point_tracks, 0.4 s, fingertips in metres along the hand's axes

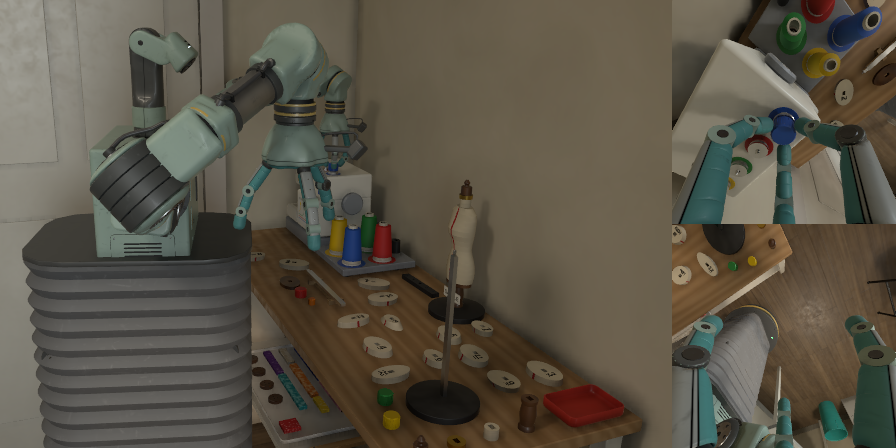R -61 0 1011, -2 96 29, -61 22 -76, 142, tips 0 -82 147, 71 41 147, -71 41 147. L -8 -182 2049, -3 96 29, 7 29 -95, 29, tips 0 23 146, 20 -11 146, -20 -11 146. Base. Camera 696, 3 -96 -29
0: (293.9, 142.0, 0.975)
1: (327.4, 211.6, 1.072)
2: (254.8, 235.9, 0.949)
3 thumb: (0.000, -0.082, 0.147)
4 index: (0.071, 0.041, 0.147)
5 middle: (-0.071, 0.041, 0.147)
10: (333.6, 121.5, 2.015)
11: (333.0, 163.5, 2.026)
12: (331.9, 160.1, 2.073)
13 thumb: (0.000, 0.023, 0.146)
14 index: (0.020, -0.011, 0.146)
15 middle: (-0.020, -0.011, 0.146)
base: (0.000, 0.000, 0.000)

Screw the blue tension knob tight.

0: (294.3, 142.1, 0.975)
1: (327.7, 211.6, 1.073)
2: (255.1, 235.9, 0.949)
10: (333.5, 121.7, 2.016)
11: (340.4, 163.0, 2.040)
12: (324.6, 161.1, 2.061)
13 thumb: (0.000, 0.024, 0.146)
14 index: (0.021, -0.013, 0.147)
15 middle: (-0.021, -0.012, 0.146)
